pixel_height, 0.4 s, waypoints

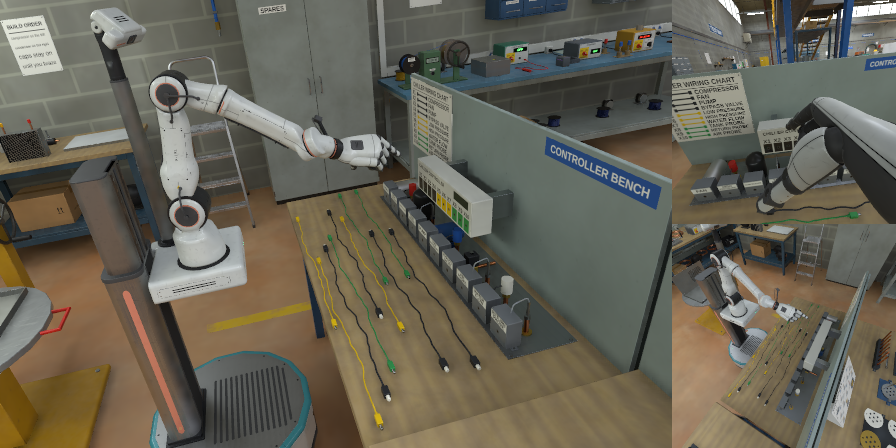R 75 563 1491, 29 70 66, 95 -25 -17, 97, tips 21 -16 175, 22 143 178, 9 62 105, -14 57 94, -30 56 85. Base. Camera 912, -5 47 88, 99 11 0

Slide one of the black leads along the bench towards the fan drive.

R376174302485520512501t500500500i500505498m500500500r500500500l500500500 B500500500
